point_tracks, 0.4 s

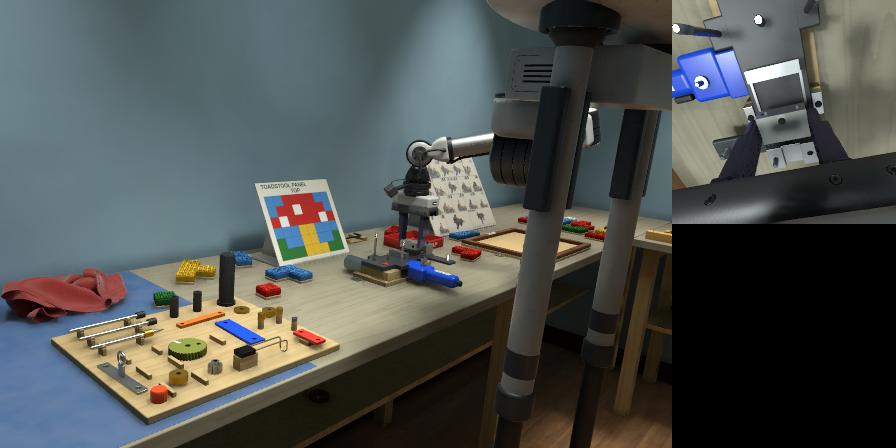R 192 44 1414, -7 98 20, -73 -18 66, 47. Base. Camera 397, 7 -98 -20
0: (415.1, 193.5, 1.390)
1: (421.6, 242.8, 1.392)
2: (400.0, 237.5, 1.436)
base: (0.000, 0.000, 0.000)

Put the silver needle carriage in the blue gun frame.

0: (414.4, 200.2, 1.393)
1: (419.2, 248.9, 1.399)
2: (400.9, 244.2, 1.436)
